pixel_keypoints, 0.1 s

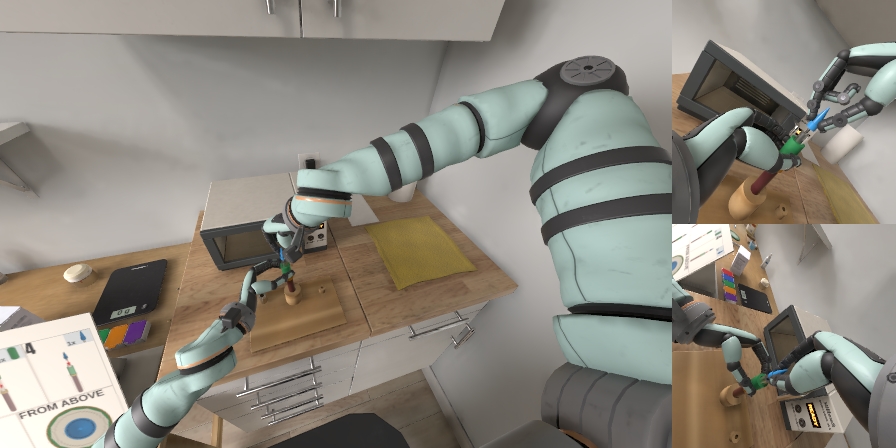R -107 59 453, -2 73 68, -84 -38 38, 0, tips 13 32 104, 14 48 105, 5 38 53. L -110 100 493, 84 -29 46, 54 57 -62, 12, tips 12 -25 106, 18 -49 103, 4 -51 102. Base. Camera 674, 2 -75 -66

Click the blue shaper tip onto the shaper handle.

R436473502t501510496i501490496m500499501 L392601500452571508448562493t500480494i499510496m500510495
